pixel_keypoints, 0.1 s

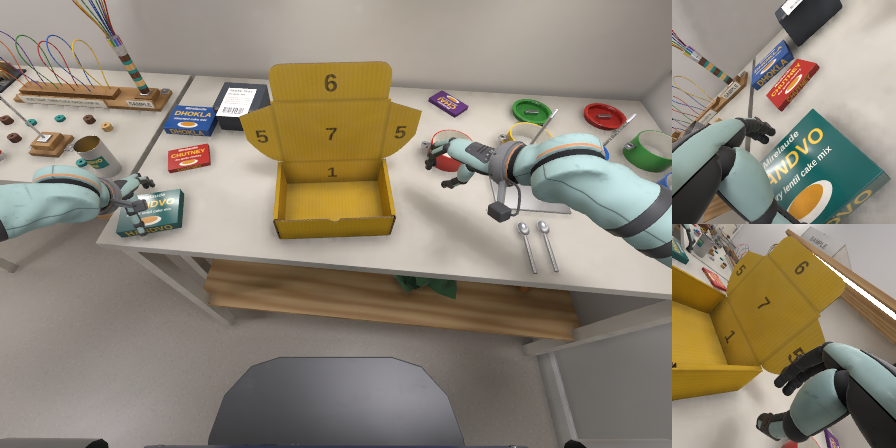R 192 -94 543, -20 27 94, -57 -81 11, 31, tips 13 18 105, 17 61 105, 4 61 105. L -411 -32 639, 1 53 85, 22 83 -52, 81, tips 13 25 94, 18 -104 94, 4 -104 96. Base. Head 0 52. Camera 551, 0 -53 -85

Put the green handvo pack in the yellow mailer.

R644371500610442499592405500t499501500i500500500m500500500 L281427518313509516318455515t500500500i500500500m500500500 B500500500
